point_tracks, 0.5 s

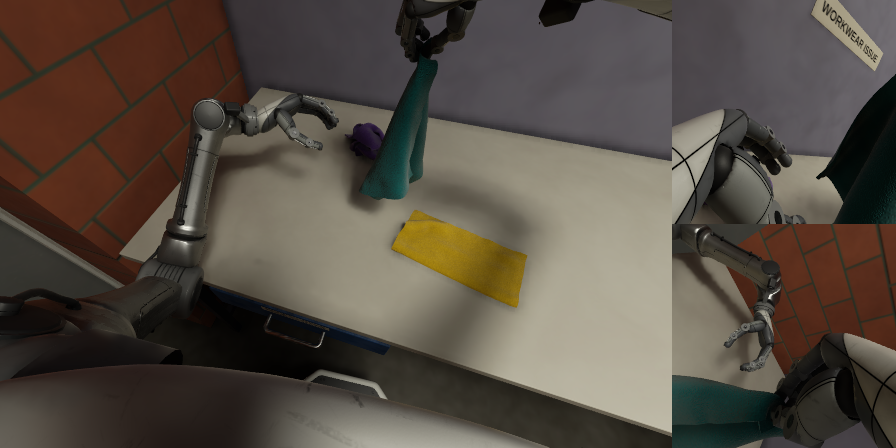R 139 -269 435, 12 10 99, -97 -20 14, 0, tips 19 49 131, 24 65 136, 6 62 135, -12 56 132. L -26 -205 627, 85 50 19, -44 85 -27, 52, tips 13 -17 134, 25 -85 135, 7 -86 136, -11 -86 131. Base. Head 12 55. Camera 1437, 0 -57 -82
0: (446.0, -25.7, 0.317)
1: (431.4, 50.2, 0.434)
2: (418.3, 48.7, 0.437)
3: (0.019, 0.049, 0.131)
4: (0.024, 0.065, 0.136)
5: (0.006, 0.062, 0.135)
6: (-0.012, 0.056, 0.132)
10: (275.8, 100.0, 0.605)
11: (315.9, 143.8, 0.618)
12: (330.6, 119.2, 0.637)
13: (0.013, -0.017, 0.134)
14: (0.025, -0.085, 0.135)
15: (0.007, -0.086, 0.136)
16: (-0.011, -0.086, 0.131)
base: (0.000, 0.000, 0.000)
head: (0.208, 0.961)

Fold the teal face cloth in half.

0: (446.2, -25.9, 0.317)
1: (431.5, 50.1, 0.434)
2: (418.4, 48.6, 0.437)
3: (0.020, 0.072, 0.119)
4: (0.022, 0.043, 0.127)
5: (0.006, 0.052, 0.130)
10: (295.2, 105.9, 0.640)
11: (338.2, 136.5, 0.623)
12: (348.5, 117.3, 0.653)
13: (0.014, -0.019, 0.134)
14: (0.025, -0.082, 0.136)
15: (0.007, -0.083, 0.135)
16: (-0.011, -0.083, 0.131)
head: (0.206, 0.961)
